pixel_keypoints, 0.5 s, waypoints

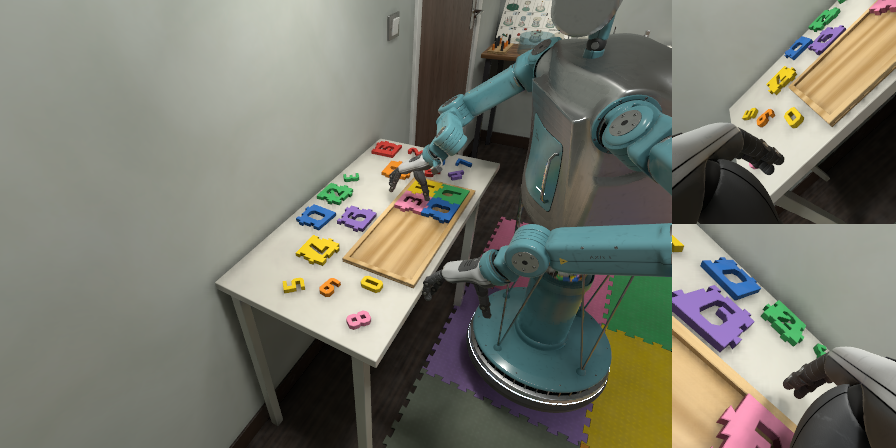R 226 -97 1281, 6 79 61, -83 -30 47, 96, tips 15 -13 122, 21 105 125, 4 107 125. L 251 161 853, 7 80 60, 84 28 -46, 96, tips 15 12 123, 21 -106 124, 4 -106 125. Base. Camera 766, -7 -79 -61

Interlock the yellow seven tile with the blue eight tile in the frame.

Rt500500500i500501500m500500500 L627550500 B538527499
